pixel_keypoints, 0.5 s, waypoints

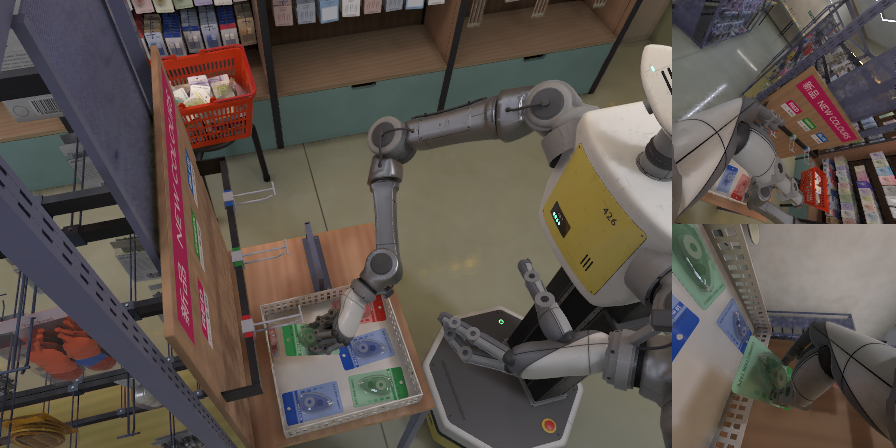R -49 263 1169, -80 37 46, -3 75 -66, 25, tips 14 22 134, 17 78 136, 7 48 69, -11 46 61. L 194 91 641, -44 -62 65, 79 -61 -4, 104, tips 9 10 133, 25 -112 135, 6 -113 135, -11 -113 131. Camera 1252, 0 -57 -82

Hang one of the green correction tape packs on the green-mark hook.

R531624496478631462479647468t500512498i501489498m500500499r500500499 L718717500688560500611648500
